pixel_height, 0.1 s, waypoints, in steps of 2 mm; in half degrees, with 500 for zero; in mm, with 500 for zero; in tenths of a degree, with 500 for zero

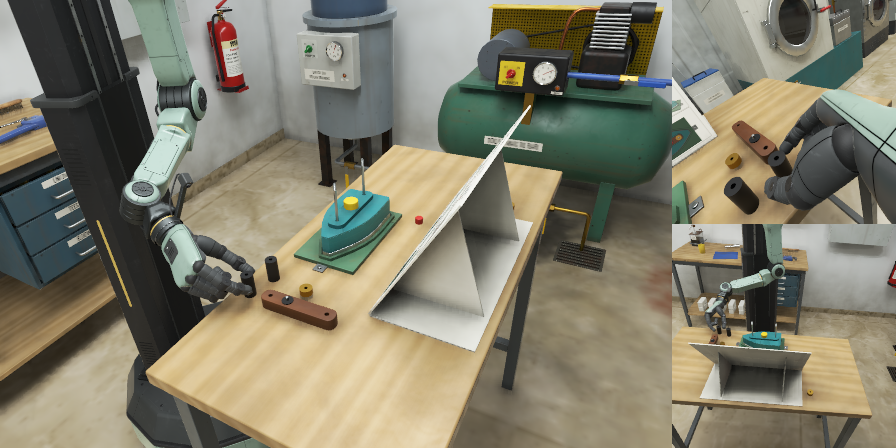R -214 575 729, 82 58 4, 5 0 -100, 21, tips 19 28 149, 20 84 150, 8 53 90, -14 48 80. Base. Camera 1433, -4 54 84, 100 7 0

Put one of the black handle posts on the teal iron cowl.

R243278429500500500499t500502500i500499500m500500500r500500500 B499500500
